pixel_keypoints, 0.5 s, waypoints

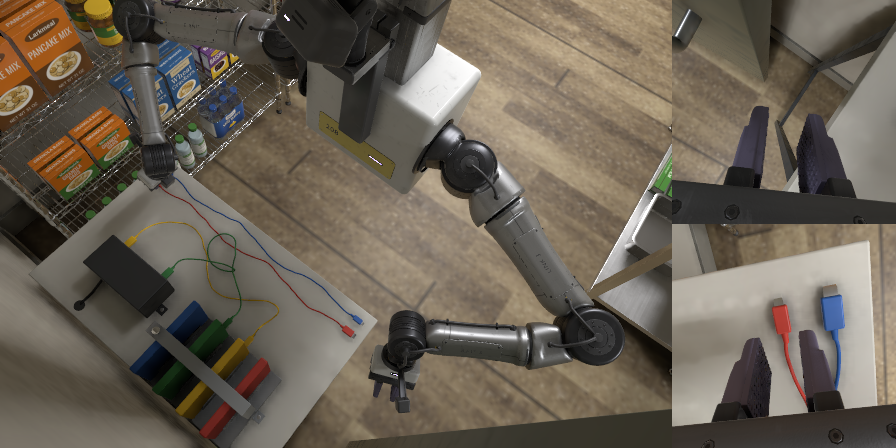R -503 -128 1360, -35 19 92, 62 -69 37, 26. L 107 354 1036, -18 80 58, -97 -25 3, 26. Base. Camera 1267, 7 -42 -91

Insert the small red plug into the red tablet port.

R322419528316445526328429526 L563691500 B500500500
